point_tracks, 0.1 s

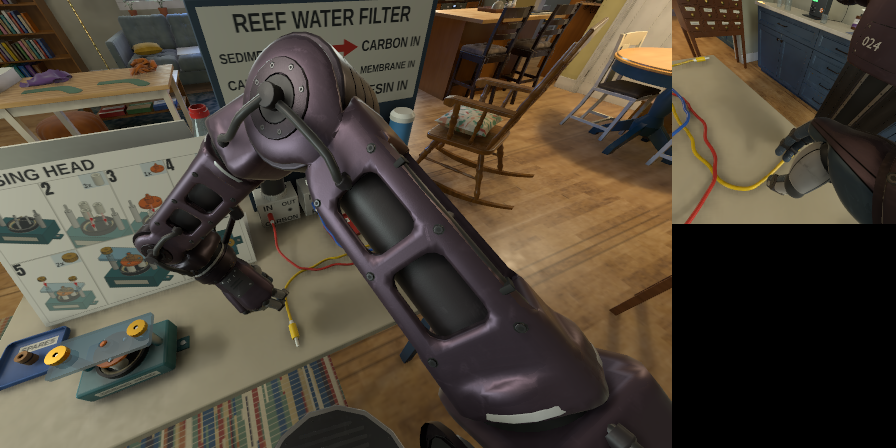R -117 120 460, 16 30 94, 69 64 -32, 24, tips 12 21 105, 20 58 106, 6 58 105, -8 34 55, -18 33 49. Base. Camera 500, 0 -69 -72
0: (240.0, 281.8, 0.347)
1: (266.6, 277.7, 0.468)
2: (280.8, 294.6, 0.453)
3: (0.012, 0.021, 0.105)
4: (0.020, 0.058, 0.106)
5: (0.006, 0.058, 0.105)
6: (-0.008, 0.034, 0.055)
7: (-0.018, 0.033, 0.049)
base: (0.000, 0.000, 0.000)

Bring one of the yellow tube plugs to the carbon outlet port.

0: (232.0, 283.5, 0.346)
1: (269.0, 279.9, 0.464)
2: (278.5, 300.3, 0.446)
4: (0.020, 0.058, 0.105)
7: (-0.018, 0.033, 0.050)
